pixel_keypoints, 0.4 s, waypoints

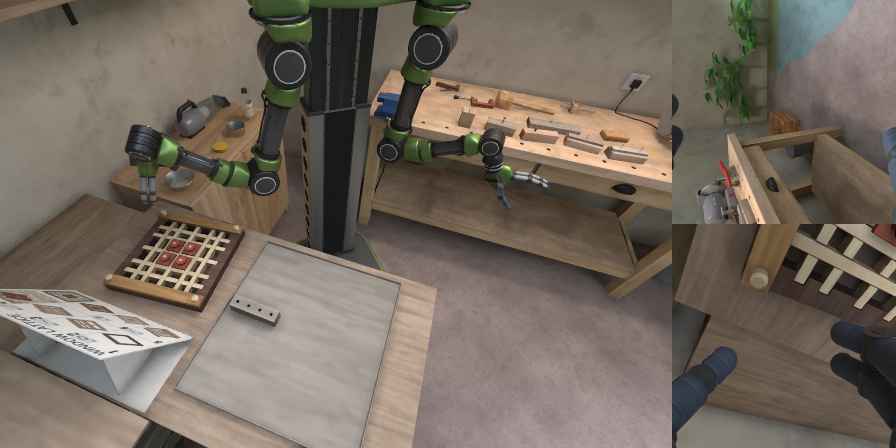R -599 -103 1015, -31 72 62, 31 70 -65, 60, tips 0 -39 145, 12 38 147, -12 38 147. L 658 -99 1098, 80 60 7, -41 45 80, 126, tips 0 75 145, 12 -74 147, -12 -74 147. Base. Camera 882, 4 -66 -75

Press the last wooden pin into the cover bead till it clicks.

done
